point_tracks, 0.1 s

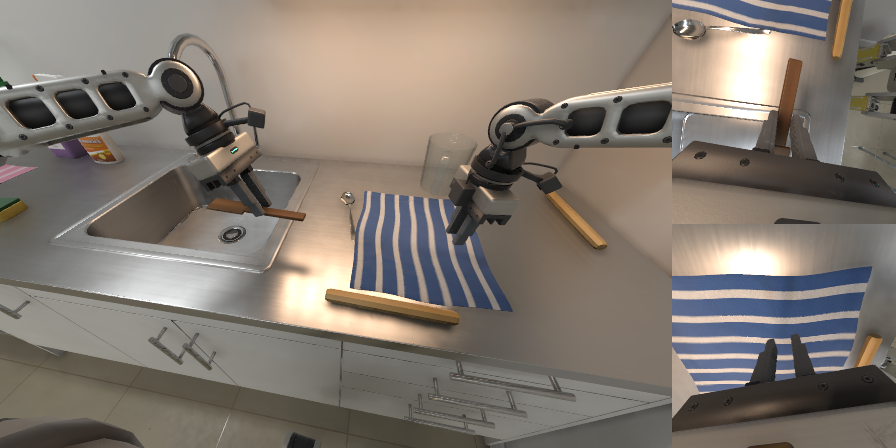R 240 19 446, -7 74 66, 3 67 -74, 21. L -144 -35 429, 39 75 53, -23 64 -73, 19. Base. Camera 1277, 0 -76 -66
0: (487.0, 180.1, 0.366)
1: (451.3, 225.6, 0.461)
2: (460.1, 240.1, 0.431)
10: (217.8, 146.0, 0.365)
11: (254.9, 210.6, 0.414)
12: (264.6, 198.9, 0.443)
base: (0.000, 0.000, 0.000)

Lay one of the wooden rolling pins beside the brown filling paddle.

0: (476.9, 192.3, 0.336)
1: (438.5, 237.0, 0.433)
2: (446.9, 256.2, 0.397)
10: (217.8, 146.0, 0.365)
11: (257.3, 207.6, 0.421)
12: (262.4, 201.5, 0.436)
